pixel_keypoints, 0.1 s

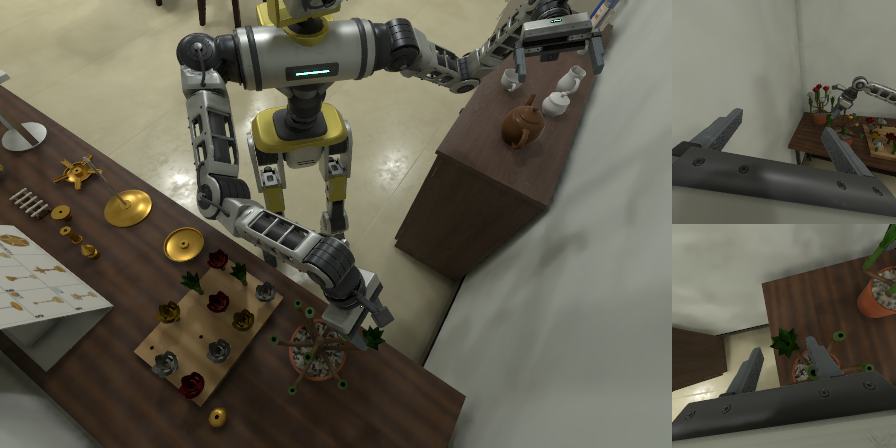R 65 200 629, 36 68 64, -54 71 -45, 60. L 417 -287 614, -16 90 -41, -94 -2 34, 110. Base. Camera 918, 8 -49 -87

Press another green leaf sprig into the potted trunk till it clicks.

R498590472533618472510672471 L713207501 B500500500
